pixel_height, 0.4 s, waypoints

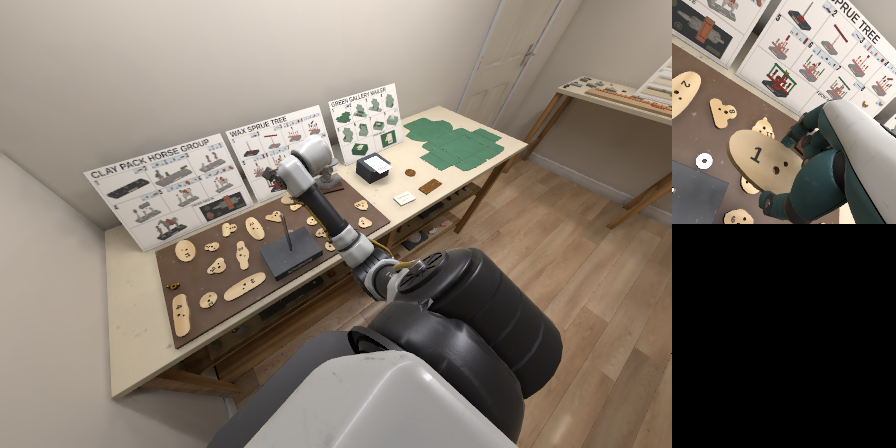R -117 482 526, 0 100 1, -49 -1 87, 33, tips 15 14 125, 15 79 126, 6 45 62, -10 41 57, -22 41 51. Base. Head -45 50. Camera 694, 0 77 64, 100 0 0

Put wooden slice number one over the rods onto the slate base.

R278194256499490500485t501512499i501488499m500500500r500502499l500501499 E500500
